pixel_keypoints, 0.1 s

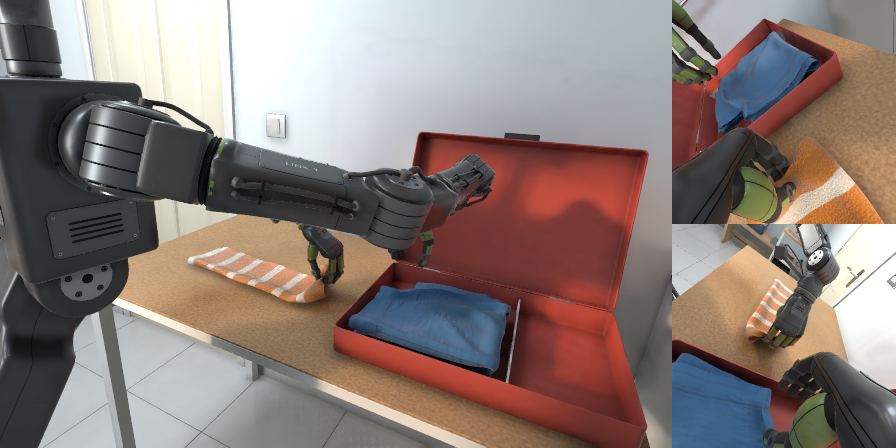R 158 72 852, -4 95 32, -76 -24 60, 48, tips 15 16 124, 21 78 125, 4 79 125, -13 79 122, -27 81 110. L -36 138 976, -10 93 36, -87 -25 42, 5, tips 16 -41 122, 21 -61 125, 3 -61 125, -13 -56 122, -28 -57 110. Base. Camera 501, 4 -94 -33

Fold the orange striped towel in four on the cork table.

R577469500586556497557540502t500500500i500500500m500500500r500500500l500500500 L484497497477563495484566498t502480491i499516494m501508497r500500500l500500500 B500500500
